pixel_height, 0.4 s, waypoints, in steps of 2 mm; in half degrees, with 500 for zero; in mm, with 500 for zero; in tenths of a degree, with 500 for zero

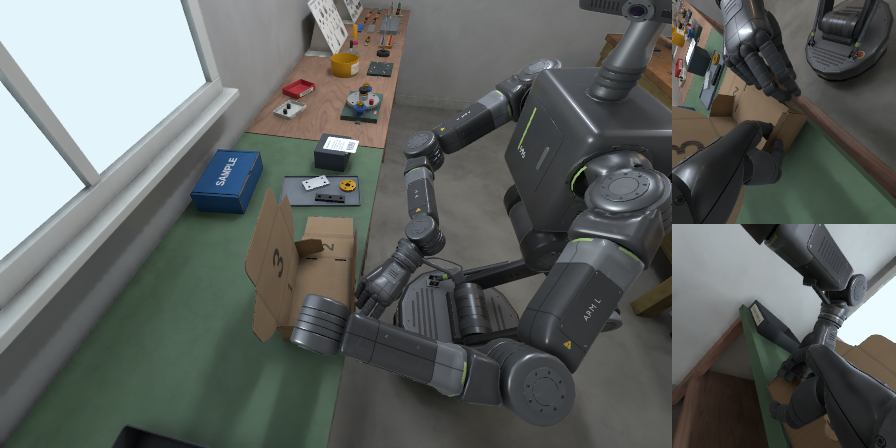R 71 634 288, -40 86 -31, -55 -50 -67, 36, tips 15 22 124, 24 72 125, 7 73 125, -10 41 66, -21 40 59. L -47 632 223, -33 91 -24, -27 -34 -90, 18, tips 24 -74 100, 21 -110 122, 4 -102 125, -10 -41 66, -21 -39 60. Base. Camera 1489, 0 74 67, 100 0 0

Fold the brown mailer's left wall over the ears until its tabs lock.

R368319427500500500501t500500500m499502501r500500498l500500499 L314351426495498497486t504483471i500500500m499504501r500500499l500500500 B500500500
